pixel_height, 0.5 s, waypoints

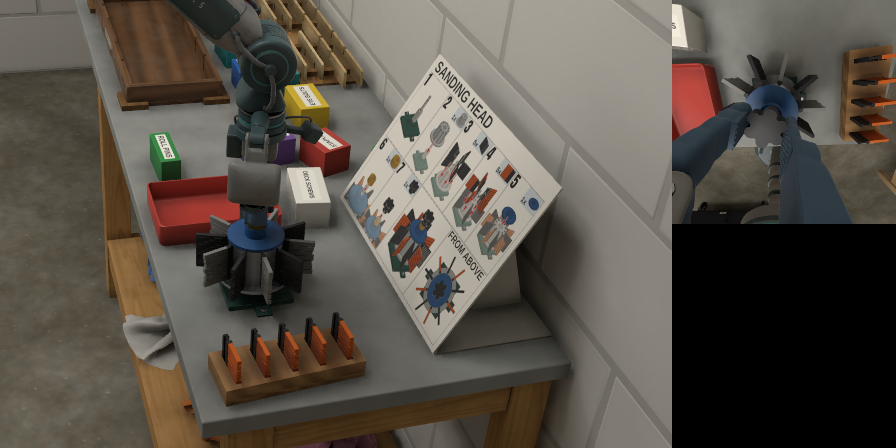R -45 846 1279, -1 100 0, -2 0 -100, 41. Camera 993, 5 55 83, 100 -8 0

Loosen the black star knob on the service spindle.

R256214146499492499519
